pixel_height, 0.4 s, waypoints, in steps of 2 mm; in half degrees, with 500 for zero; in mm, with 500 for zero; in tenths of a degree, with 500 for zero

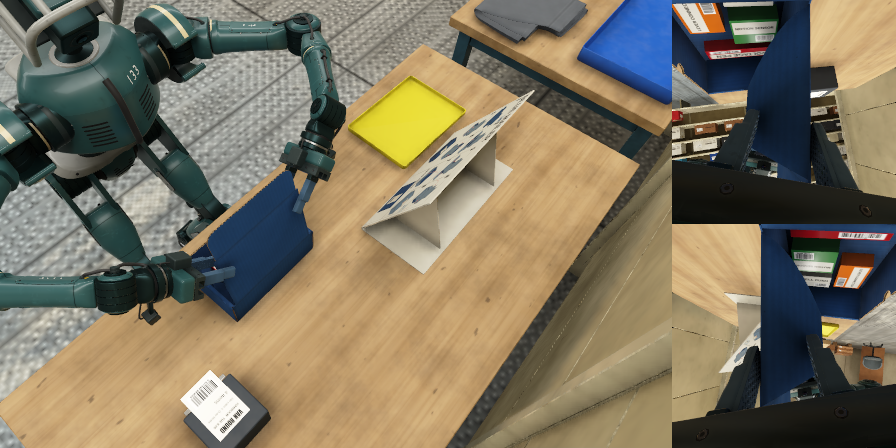R -202 906 453, 68 53 50, -71 34 61, 44. L -75 904 606, -39 52 -76, 72 -34 -60, 48. Base. Camera 1873, 2 85 52, 100 -3 0

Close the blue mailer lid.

R216260471500489467488 L277204473467510494488 B500500500
